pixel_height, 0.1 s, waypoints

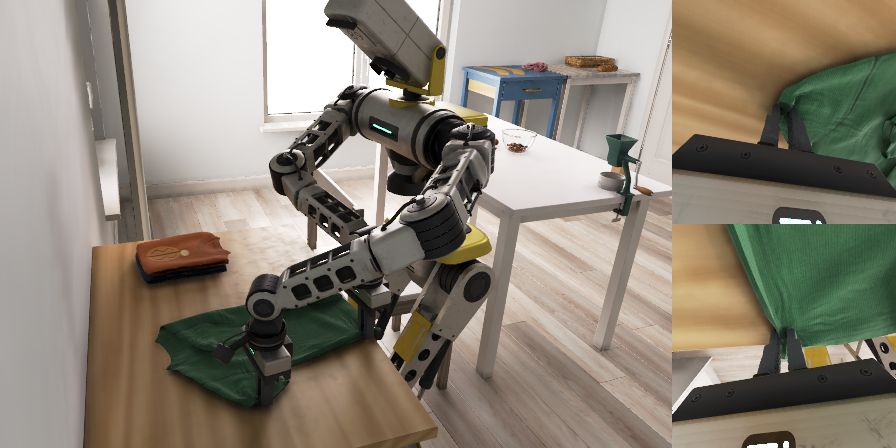R 87 696 1015, 4 100 2, -48 0 88, 10. L -105 696 806, -4 100 4, -48 -5 88, 12. Base. Camera 710, 1 41 91, 100 -3 0

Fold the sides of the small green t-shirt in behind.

R365329013500500500499 L263394012500500500499 B500500500
